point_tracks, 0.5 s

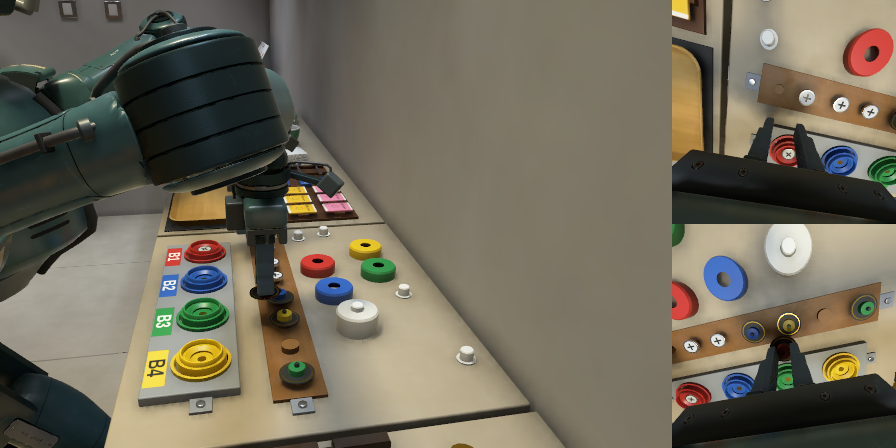R -92 73 698, -2 93 36, 21 36 -91, 18. L -158 -2 908, -3 93 37, 21 36 -91, 29. Base. Camera 391, 2 -93 -37
0: (261.4, 191.0, 0.655)
1: (262.4, 273.1, 0.715)
2: (265.0, 286.2, 0.680)
10: (238.7, 152.0, 0.864)
11: (242.1, 227.0, 0.886)
12: (240.5, 216.5, 0.930)
base: (0.000, 0.000, 0.000)

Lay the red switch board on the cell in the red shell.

0: (227.3, 164.0, 0.748)
1: (230.8, 239.1, 0.806)
2: (231.5, 247.6, 0.777)
10: (298.9, 149.4, 0.925)
11: (301.0, 219.8, 0.945)
12: (296.8, 210.4, 0.990)
